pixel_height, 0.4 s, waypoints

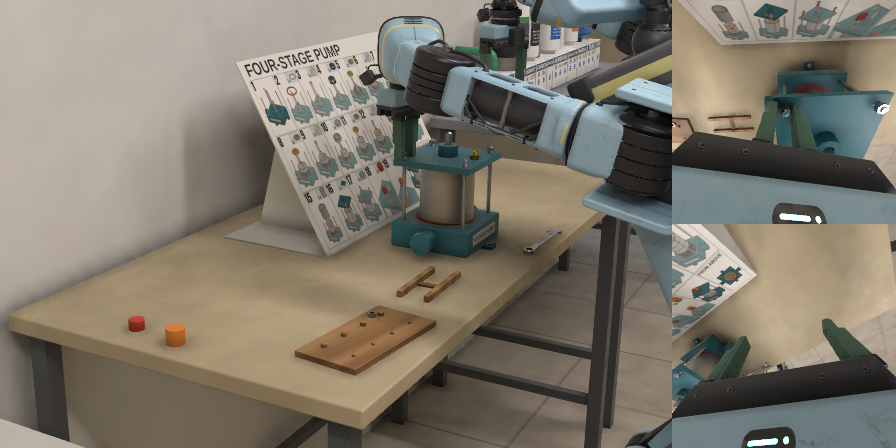R 370 377 2265, 1 100 0, 77 0 64, 101. L 130 451 1888, 0 100 -1, 72 1 70, 20. Base. Camera 638, 0 30 95, 100 0 0

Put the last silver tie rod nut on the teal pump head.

L404125236500493500500
